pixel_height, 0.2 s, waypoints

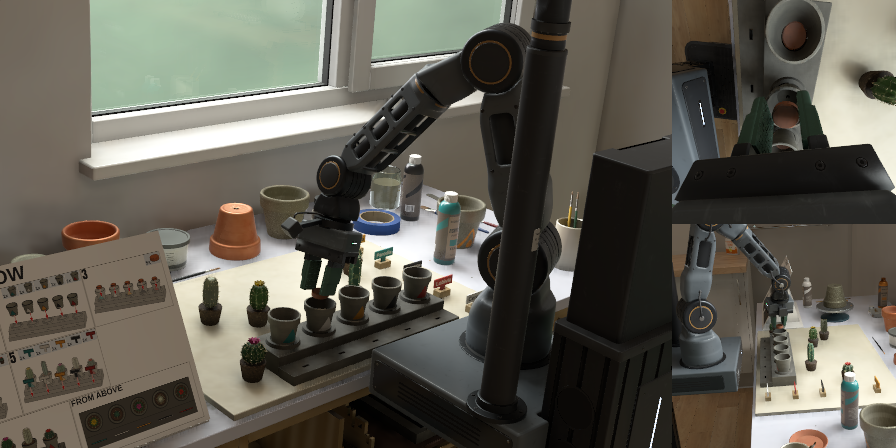R 19 711 1586, -16 95 -26, -84 0 54, 29. Base. Camera 846, 2 35 94, 100 -7 0

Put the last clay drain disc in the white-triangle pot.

R318287129501500500472 B500500500
